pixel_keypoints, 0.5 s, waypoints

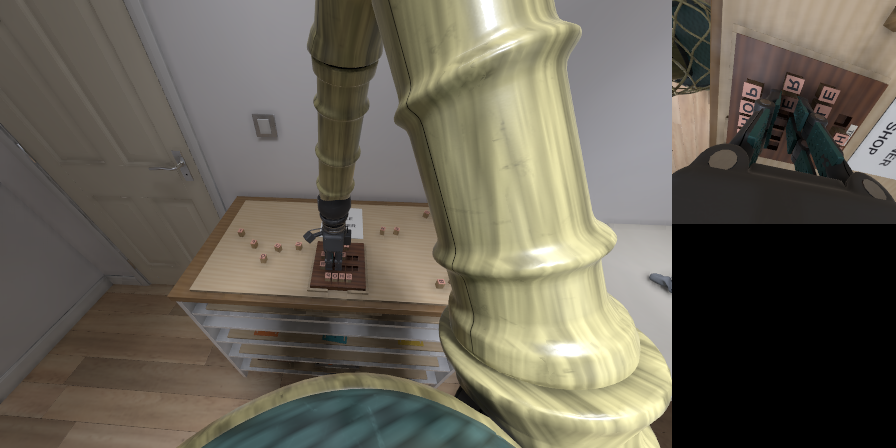R -6 121 714, -1 76 65, 7 -65 76, 19. Head -22 41. Camera 621, 0 -75 -66

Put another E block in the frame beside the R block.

R497516507497566498497547513 E501500
